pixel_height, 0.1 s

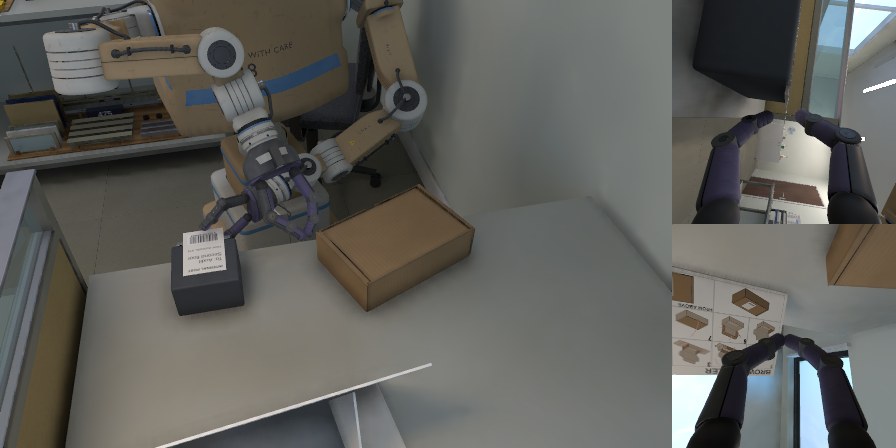R -65 623 671, 42 68 -60, 82 0 57, 0, tips 0 -6 146, 0 7 146. L -260 758 816, -75 8 -66, 4 -98 -17, 24, tips 0 21 146, 0 -20 146. Base. Camera 832, -1 67 74, 100 2 0

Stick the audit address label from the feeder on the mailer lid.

R302229208500500500500t500503499i500496499 L206232073500500500501t500499500i500500500 B500500500
